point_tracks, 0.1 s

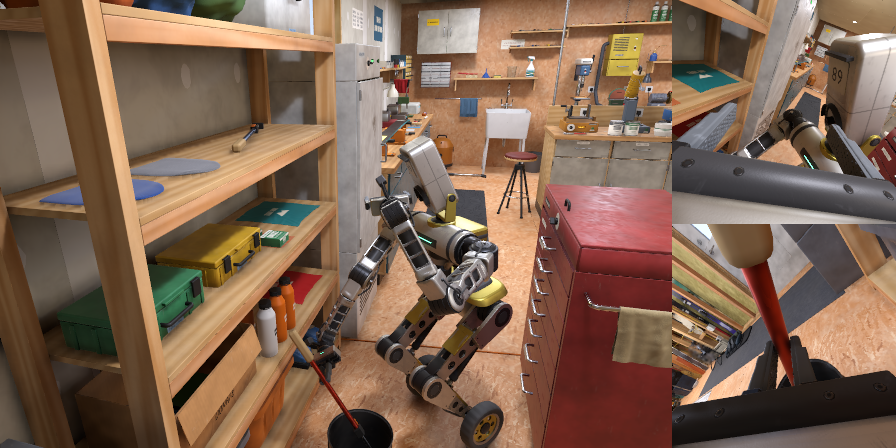R -40 563 1609, 0 53 -85, -81 49 31, 17. L 159 -84 1409, 0 -28 96, 99 -14 -4, 110. Camera 1539, -2 -94 -34
0: (324.7, 353.0, 1.710)
1: (328.1, 376.7, 1.603)
2: (319.9, 380.7, 1.614)
10: (389.6, 205.5, 1.294)
11: (405.4, 193.5, 1.407)
12: (364.7, 199.4, 1.412)

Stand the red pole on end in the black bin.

0: (324.8, 357.4, 1.718)
1: (326.3, 382.2, 1.613)
2: (321.9, 384.3, 1.619)
10: (389.3, 212.3, 1.301)
11: (405.1, 199.9, 1.414)
12: (364.6, 205.7, 1.419)
